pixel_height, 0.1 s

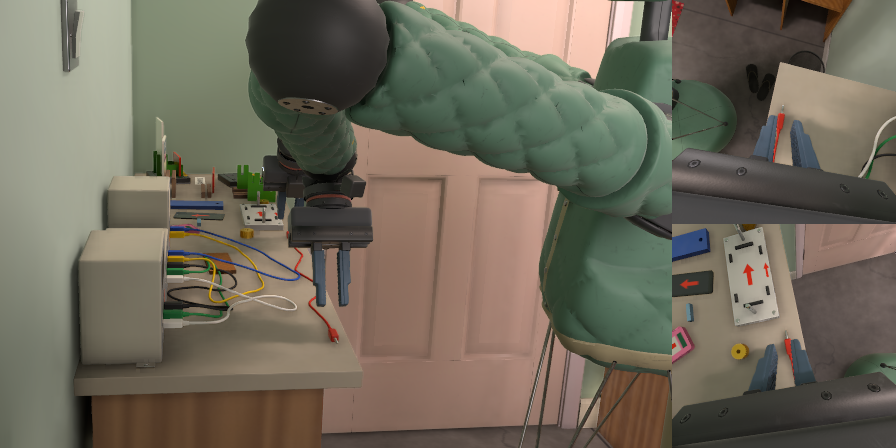R -69 393 1540, -9 86 49, 98 0 18, 19. L 14 391 1077, 8 87 -49, -99 0 -17, 19. Camera 448, 1 26 97, 100 -5 0

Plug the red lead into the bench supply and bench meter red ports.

R290213050500502500500 L332301050500498500500
